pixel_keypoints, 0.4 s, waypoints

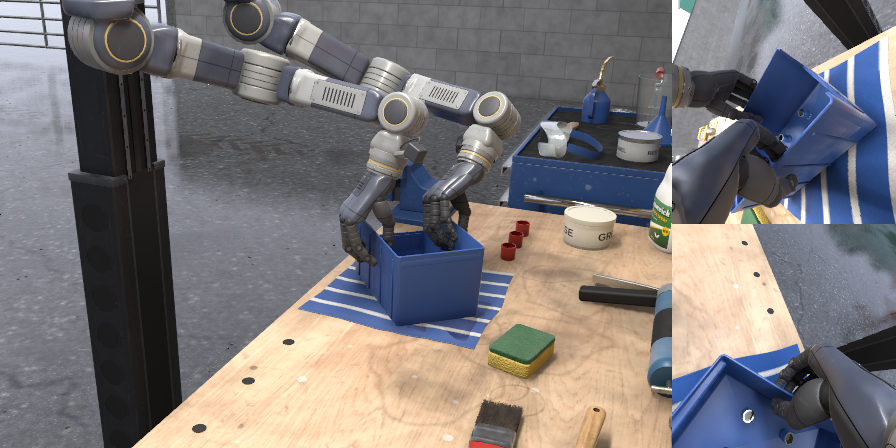R 69 52 1221, 29 90 33, -92 36 -15, 11, tips 15 33 124, 21 58 125, 4 59 125, -12 59 122, -28 58 110. L 200 32 1280, 14 99 4, 96 -15 23, 11, tips 16 -32 124, 22 -57 125, 6 -57 125, -13 -58 122, -28 -56 109. Camera 571, 0 -94 -35

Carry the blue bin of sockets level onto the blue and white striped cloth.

R519426492555514494523534490t500485500i500517500m500516500r500514500l501516499 L603402496629499497597507492t500513501i500482500m498482500r500482500l500479501
